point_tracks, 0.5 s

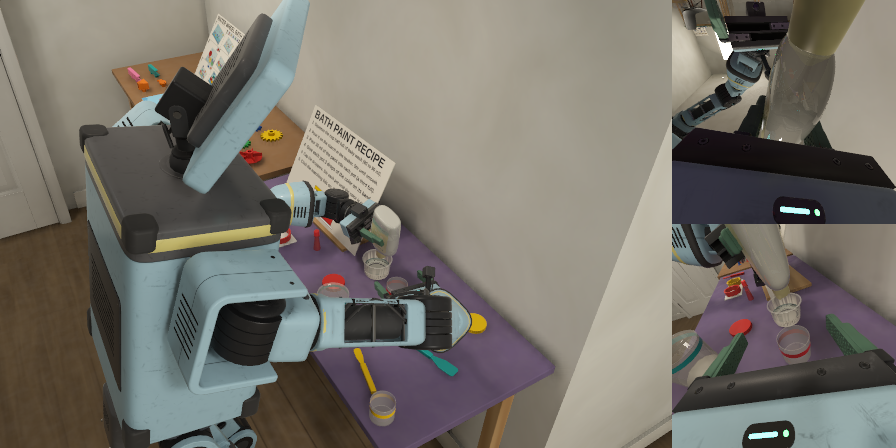R 163 146 1518, -33 -34 88, 94 -22 26, 110. L 130 27 1509, 63 40 -66, 73 -59 34, 46. Base. Camera 1127, 0 -79 -61
0: (419.9, 301.2, 1.412)
1: (375.3, 286.3, 1.500)
2: (421.5, 273.9, 1.535)
10: (355.2, 215.4, 1.589)
11: (395.2, 226.0, 1.520)
12: (377.0, 241.5, 1.497)
base: (0.000, 0.000, 0.000)

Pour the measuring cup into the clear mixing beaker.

0: (423.2, 300.7, 1.399)
1: (379.4, 284.8, 1.491)
2: (426.6, 274.4, 1.523)
10: (351.7, 217.4, 1.582)
11: (390.9, 227.5, 1.510)
12: (373.9, 244.3, 1.493)
